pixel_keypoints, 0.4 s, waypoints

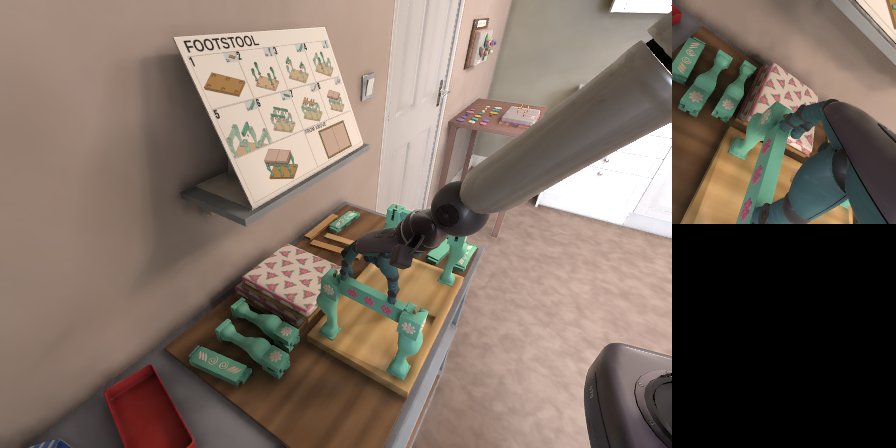R 61 111 619, -5 82 57, -78 -39 49, 85, tips 15 -3 125, 24 97 125, 7 97 125, -10 40 66, -21 39 59. Base. Camera 659, 1 -84 -55

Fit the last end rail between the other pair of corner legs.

R536514512552610512509573508t500501500i500500500m500500500r500501500l500500500 B500499500
